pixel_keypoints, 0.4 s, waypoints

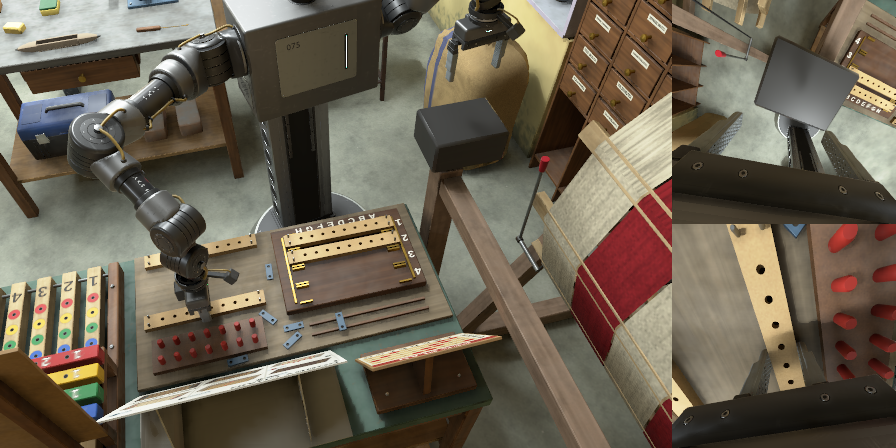R -304 198 1264, 2 63 78, 25 75 -61, 36. L 309 -349 1219, 2 63 78, -92 32 -24, 110. Base. Camera 1129, -2 -63 -78

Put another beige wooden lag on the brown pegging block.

R366567484376598483379624487 L646194500
